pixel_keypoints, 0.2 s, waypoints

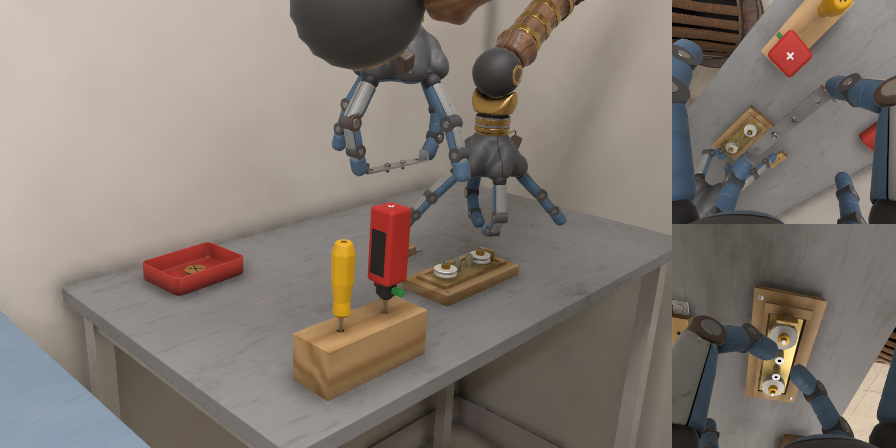R 265 12 1313, -2 94 33, 15 33 -93, 26, tips 0 -23 163, 146 0 157, 0 23 163, -146 0 158. L 85 -97 1029, -1 95 32, -73 21 -65, 122, tips 0 71 179, 116 0 177, 0 -71 179, -116 0 177. Base. Camera 519, 2 -95 -32

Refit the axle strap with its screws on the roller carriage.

R648408506t500500500i500500500m500500499r500500500 L565274507530411512590392502t500486498i500500500m500521497r500500500 B500500500
